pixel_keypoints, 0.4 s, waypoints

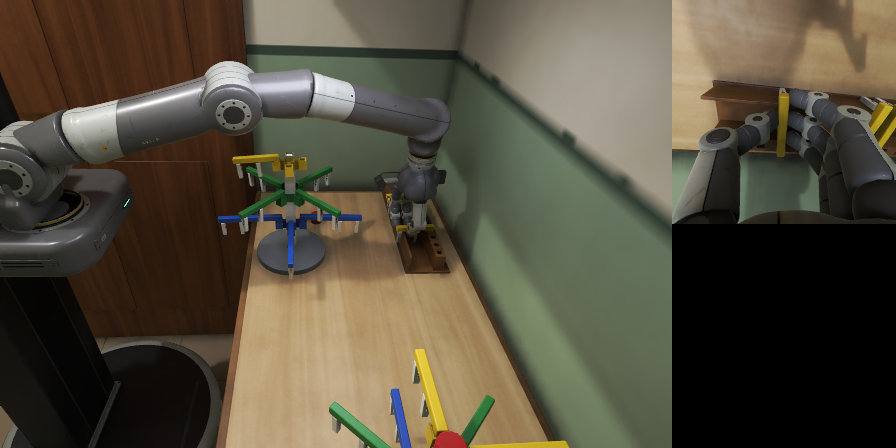R 185 1 1035, -2 78 63, -14 -63 77, 7, tips 0 -17 176, 30 13 178, 0 13 178, -30 13 178. Base. Camera 675, 4 -81 -58

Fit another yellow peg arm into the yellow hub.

R581415477576482482574475476t500514495i500493497m500492497r500494498 B500500500
